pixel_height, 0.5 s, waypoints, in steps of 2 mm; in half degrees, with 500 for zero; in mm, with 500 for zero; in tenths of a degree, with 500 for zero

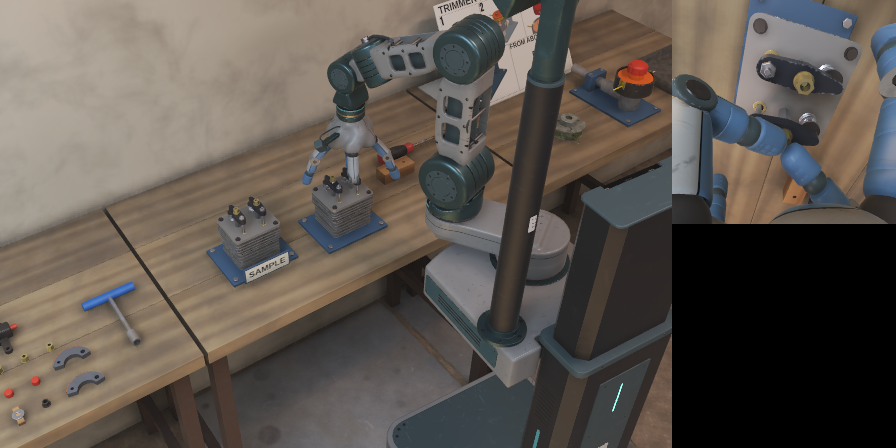R 12 1068 1375, 0 100 0, -8 0 100, 2, tips 0 -11 127, 97 0 156, 0 10 127, -97 0 156. Base. Camera 2018, -1 66 75, 100 2 0

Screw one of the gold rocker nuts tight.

R350175475500545500507t500496500i500500500m500504500r500500500 B500500500
